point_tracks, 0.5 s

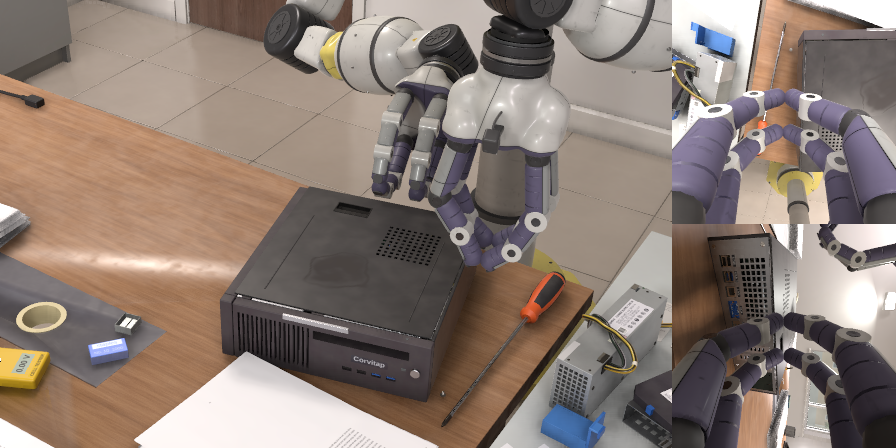R 98 -67 1587, -30 68 -67, -4 -71 -70, 0, tips 29 -11 234, 29 12 235, -29 11 235, -29 -13 234. L 198 25 1341, -7 89 45, -94 -21 27, 0, tips 29 12 234, 29 -10 234, -29 -13 234, -29 10 234. Camera 930, 2 -84 -55
0: (417.6, 131.2, 1.668)
1: (398.8, 184.2, 1.594)
2: (398.9, 174.6, 1.580)
3: (0.029, -0.011, 0.234)
4: (0.029, 0.012, 0.235)
5: (-0.029, 0.011, 0.235)
6: (-0.029, -0.013, 0.234)
10: (499.8, 157.0, 1.287)
11: (479.5, 240.3, 1.343)
12: (494.5, 243.6, 1.338)
13: (0.029, 0.012, 0.234)
14: (0.029, -0.010, 0.234)
15: (-0.029, -0.013, 0.234)
16: (-0.029, 0.010, 0.234)

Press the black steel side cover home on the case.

0: (421.7, 123.5, 1.684)
1: (403.2, 175.6, 1.610)
2: (403.3, 166.0, 1.596)
3: (0.029, 0.004, 0.226)
4: (0.029, -0.013, 0.222)
5: (-0.029, -0.011, 0.223)
6: (-0.029, 0.010, 0.223)
10: (418.9, 146.7, 1.329)
11: (405.7, 224.3, 1.395)
12: (420.0, 227.1, 1.389)
13: (0.029, 0.010, 0.233)
14: (0.029, -0.008, 0.233)
15: (-0.029, -0.010, 0.233)
16: (-0.029, 0.007, 0.233)
